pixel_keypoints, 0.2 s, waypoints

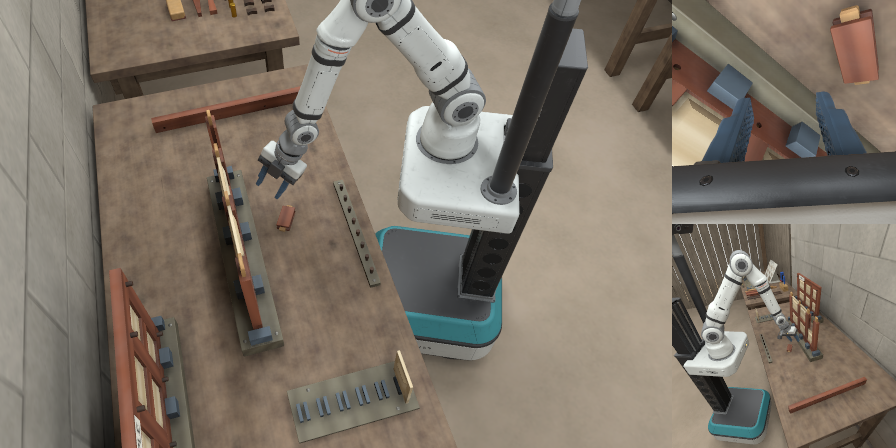R -175 -96 1550, -42 60 68, 81 58 -1, 50. Base. Camera 1334, 0 -57 -82

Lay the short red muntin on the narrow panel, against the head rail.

R446410496428448504452463503
